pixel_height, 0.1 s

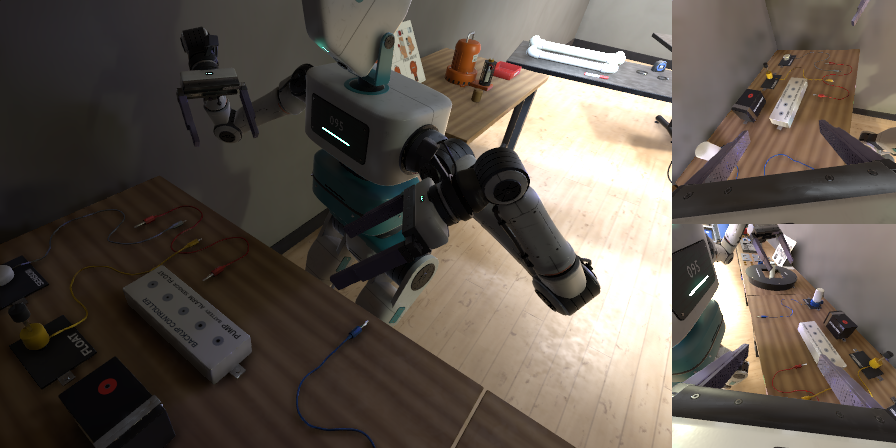R -224 473 885, 37 58 -72, -88 -2 -47, 128. L 51 460 491, -75 66 6, 17 11 98, 128. Base. Camera 762, 4 63 77, 100 -7 0

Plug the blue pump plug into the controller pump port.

R225135289 L343254294508499497500 B500500500
